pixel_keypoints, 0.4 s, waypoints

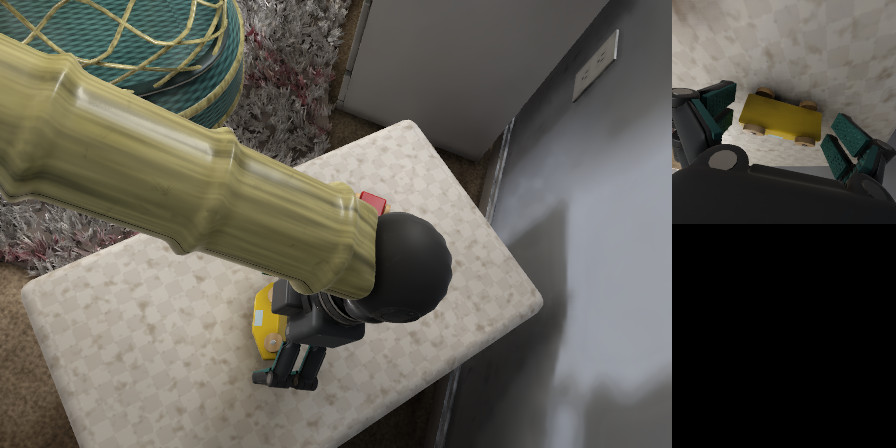R -68 116 580, -51 36 78, -2 91 -42, 112. Camera 1054, 17 -41 -90

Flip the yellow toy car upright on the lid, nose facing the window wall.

R433600462439566493432734493
